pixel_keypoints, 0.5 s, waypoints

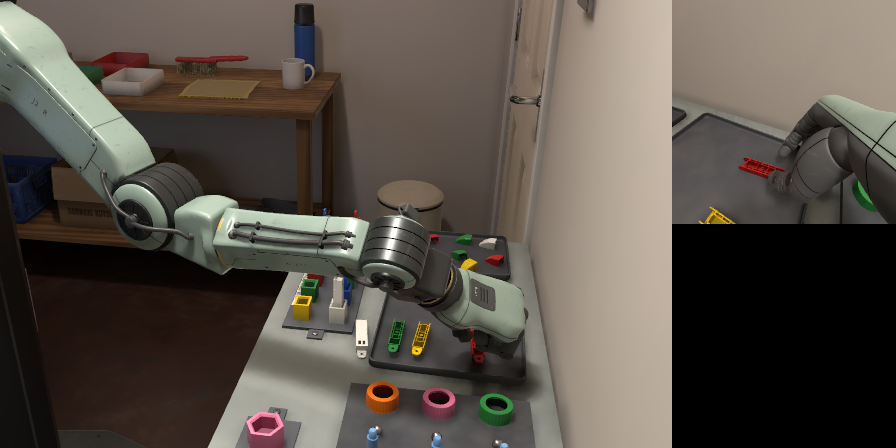R 205 156 1012, 6 57 82, 99 6 -11, 11, tips 20 35 148, 20 77 151, 8 52 89, -13 48 80. Base. Camera 617, 1 -91 -42

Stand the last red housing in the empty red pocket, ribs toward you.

R650609531628668528652670528t500500500i500498499m500500500r500500500 B500500500
